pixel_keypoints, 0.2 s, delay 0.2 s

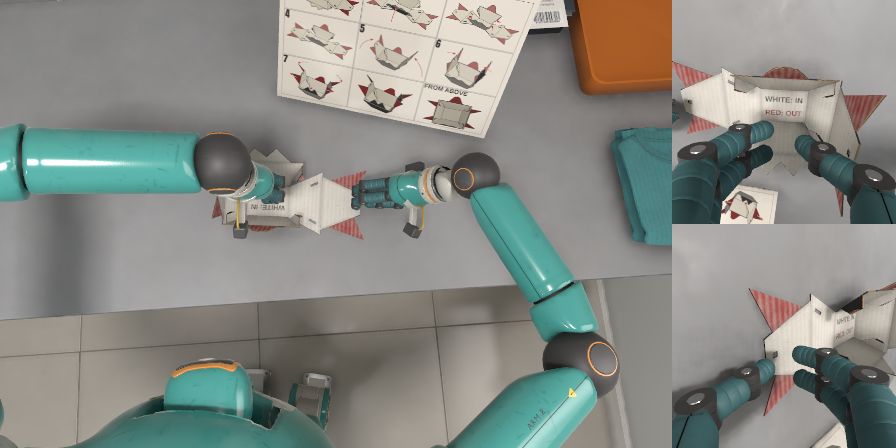R 54 -42 944, -67 13 73, -74 -17 -65, 14, tips 0 -16 145, 12 15 146, -12 15 146. L -133 -53 841, 2 8 100, -100 -4 2, 18, tips 0 18 145, 12 -17 147, -12 -17 147. Base. Camera 1772, 0 -21 -98

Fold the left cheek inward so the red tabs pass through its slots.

R580445499535466501520460497t500500500i500500500m500500500 L414443599417458585435459586t500500500i500500500m500500500 B500500500
